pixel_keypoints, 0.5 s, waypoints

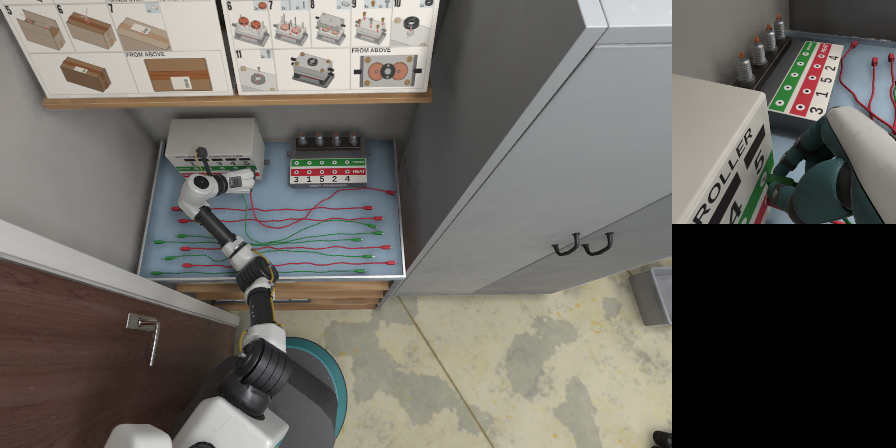R -298 -177 1237, -2 -30 95, 100 -4 0, 0, tips 15 38 124, 16 57 126, 7 45 63, -10 43 56, -22 42 51. Base. Camera 2094, -1 -34 -94

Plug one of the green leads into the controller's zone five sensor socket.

R403426504408417503414416504t504532484i507466481m500500501r500500500l500500500 B500500500
